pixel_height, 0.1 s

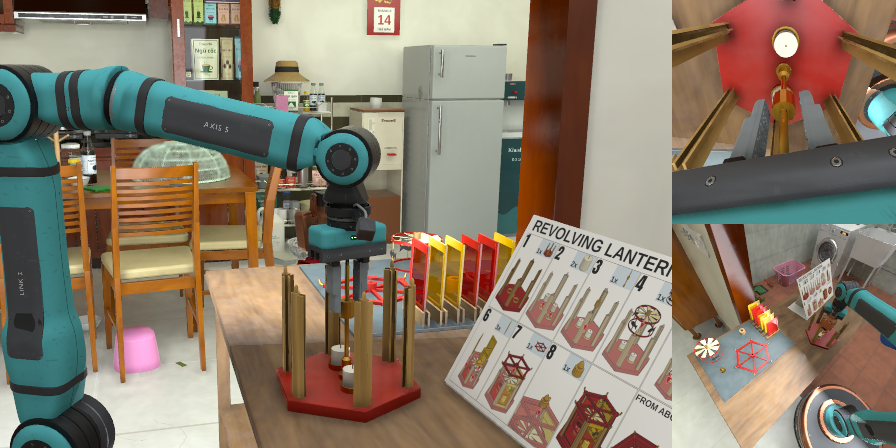R 18 349 1051, 0 100 0, -87 0 -49, 31. Camera 491, 0 21 98, 100 -1 0

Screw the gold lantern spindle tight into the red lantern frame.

R346301142500499500500
